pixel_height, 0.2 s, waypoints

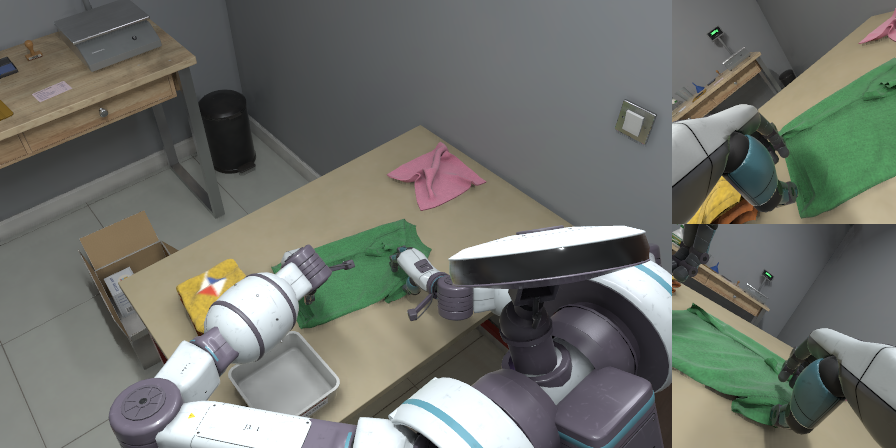R 109 1261 1069, -19 88 44, -35 -48 81, 38, tips 22 29 153, 30 87 154, 6 88 155. L -144 1201 990, -1 100 5, 41 5 -91, 40, tips 21 -28 153, 30 -88 154, 6 -88 154. Base. Camera 1307, -4 70 71, 100 5 0

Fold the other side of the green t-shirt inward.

R401278036500500500499t500500500i500500500m500499500 L303288105t500500500i500500500m500500500
